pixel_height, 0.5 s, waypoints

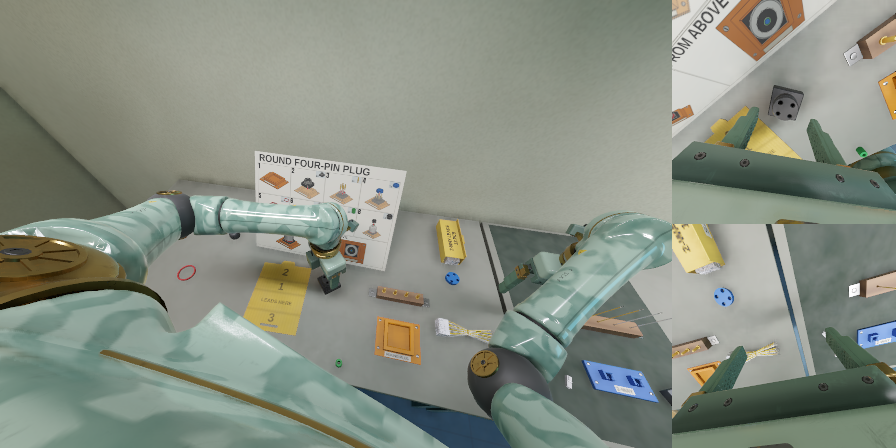R 439 483 199, -1 100 0, 97 1 -24, 110. L -24 548 284, 0 100 0, 48 0 -88, 68. Base. Head 28 50. Camera 620, 0 77 64, 100 0 0

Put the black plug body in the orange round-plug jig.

R532293136500500500500 L328279023499501500500 B500500500
